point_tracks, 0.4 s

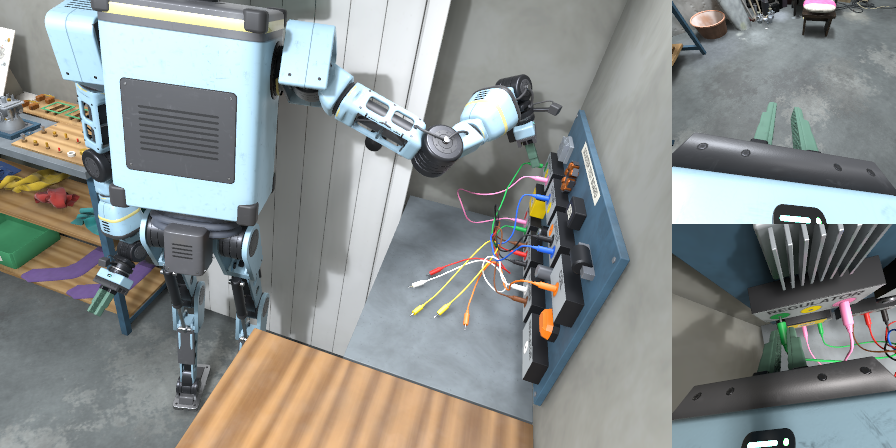R 541 -170 1272, 42 83 37, -32 51 -80, 10. L -721 259 1402, -39 86 -33, -86 -21 47, 22. Base. Camera 1598, 11 -81 -58
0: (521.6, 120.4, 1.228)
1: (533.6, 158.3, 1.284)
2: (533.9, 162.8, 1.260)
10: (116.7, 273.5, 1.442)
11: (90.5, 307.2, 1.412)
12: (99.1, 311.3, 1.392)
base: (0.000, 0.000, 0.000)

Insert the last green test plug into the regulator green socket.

0: (526.4, 121.7, 1.226)
1: (538.7, 160.1, 1.278)
2: (538.9, 163.2, 1.262)
10: (116.9, 273.4, 1.442)
11: (90.7, 307.1, 1.412)
12: (99.3, 311.2, 1.392)
